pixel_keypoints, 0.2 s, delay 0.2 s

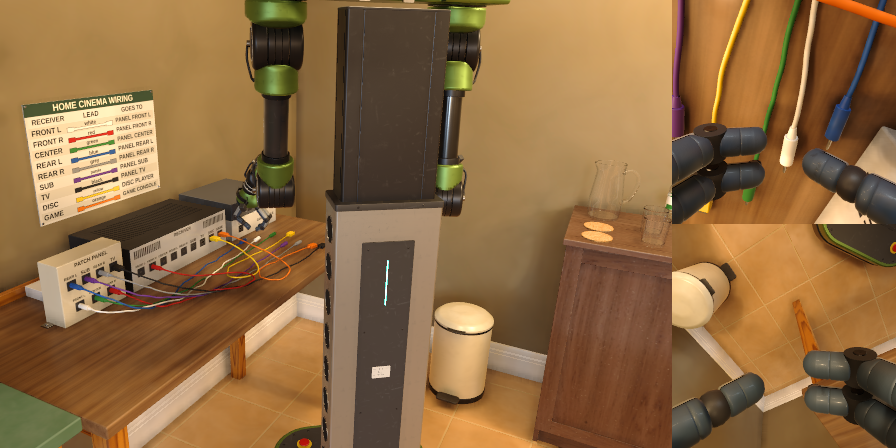R 328 -131 1861, -14 90 42, -77 17 -61, 23, tips 0 -20 129, 12 20 131, -12 19 130. L -282 19 1947, 8 91 41, -97 -3 25, 21, tips 0 20 129, 12 -18 131, -12 -18 131. Base. Camera 726, 3 -94 -33

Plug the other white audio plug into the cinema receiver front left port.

R606388500601438498595441501t500500500i500500500m500500500 L416460517414506518427508515t500501500i500500500m500499500 B500500500
